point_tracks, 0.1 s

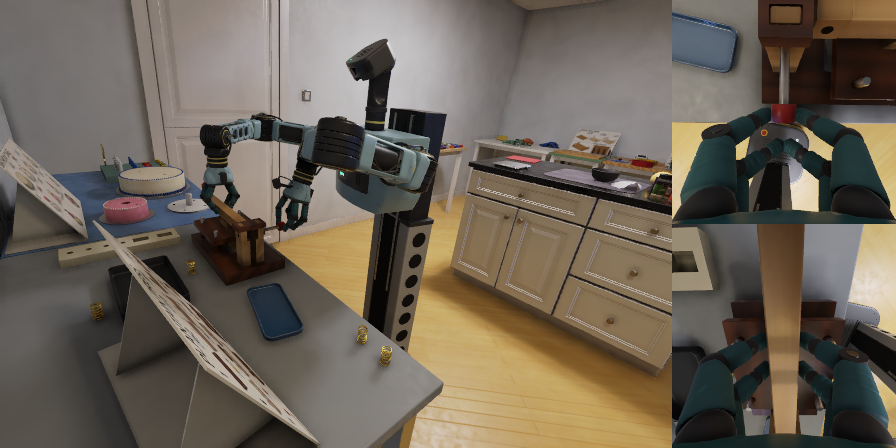R -369 -54 1027, -6 92 38, 78 -19 59, 24, tips 19 -20 130, 19 19 130, -19 20 130, -19 -20 130. L -144 4 948, -33 93 16, -62 -34 70, 20, tips 19 18 131, 19 -19 131, -19 -6 127, -19 6 127. Base. Camera 494, 7 -92 -38
0: (217.1, 169.3, 0.981)
1: (213.1, 207.3, 1.014)
2: (226.7, 205.1, 1.040)
3: (0.019, -0.020, 0.130)
4: (0.019, 0.019, 0.130)
5: (-0.019, 0.020, 0.130)
6: (-0.019, -0.020, 0.130)
10: (299.0, 185.8, 0.929)
11: (283.0, 222.0, 0.962)
12: (290.0, 226.6, 0.934)
13: (0.019, 0.018, 0.131)
14: (0.019, -0.019, 0.131)
15: (-0.019, -0.006, 0.127)
16: (-0.019, 0.006, 0.127)
base: (0.000, 0.000, 0.000)

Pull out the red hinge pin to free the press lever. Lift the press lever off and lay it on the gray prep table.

0: (214.3, 163.6, 1.004)
1: (212.7, 200.5, 1.042)
2: (221.6, 199.2, 1.059)
3: (0.019, -0.003, 0.122)
4: (0.019, -0.009, 0.116)
5: (-0.019, -0.009, 0.116)
6: (-0.019, 0.010, 0.116)
10: (291.7, 186.9, 0.915)
11: (277.0, 224.5, 0.943)
12: (281.3, 227.5, 0.925)
13: (0.019, 0.006, 0.127)
14: (0.019, 0.000, 0.124)
15: (-0.019, -0.002, 0.125)
16: (-0.019, 0.002, 0.125)
